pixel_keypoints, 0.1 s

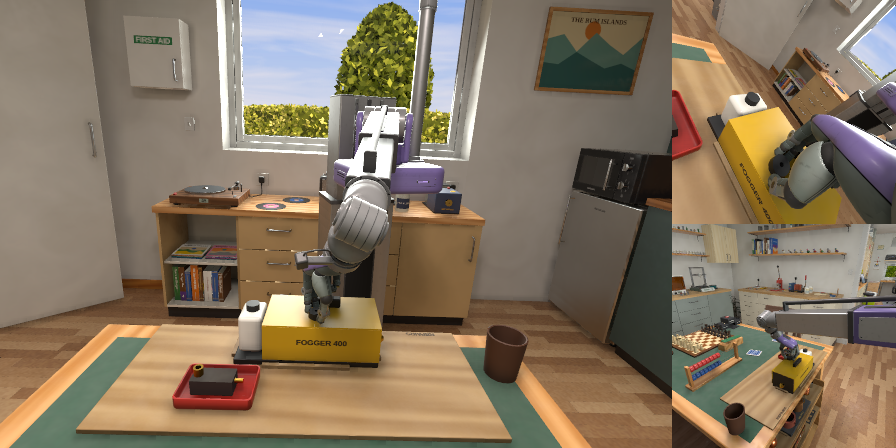R -37 163 665, -5 96 28, -44 -28 86, 25, tips 15 26 122, 24 66 123, 7 67 123, -8 28 65, -17 31 57. Base. Camera 758, 5 -96 -28

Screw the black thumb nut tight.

R482538500488636502472619499t501496500i500505500m500504500r500500501l500500500 B500500500
